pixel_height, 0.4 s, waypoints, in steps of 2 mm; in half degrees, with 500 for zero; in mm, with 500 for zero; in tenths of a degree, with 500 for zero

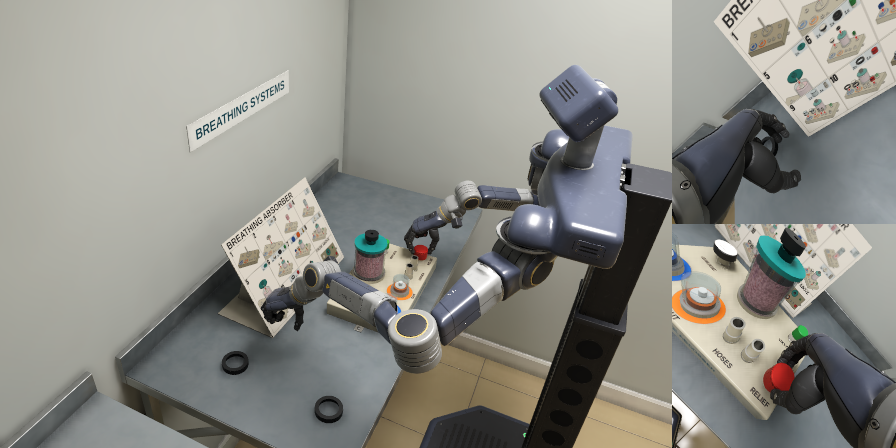R 301 1027 1392, 0 100 -1, -98 0 18, 36, tips 14 21 124, 23 72 125, 6 72 125, -10 43 56, -22 42 51. L -102 1000 1028, 0 100 0, 90 0 -45, 53, tips 15 -12 124, 23 -80 125, 6 -81 126, -10 -40 66, -21 -39 60. Base. Camera 1928, 2 56 83, 100 -3 0

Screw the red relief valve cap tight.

R420249451501546499485t509534488i498483495m500482494r500499500l501499501 L284321464500500500499t500500500i500500500m500499500r500500499l500500500 B500500500
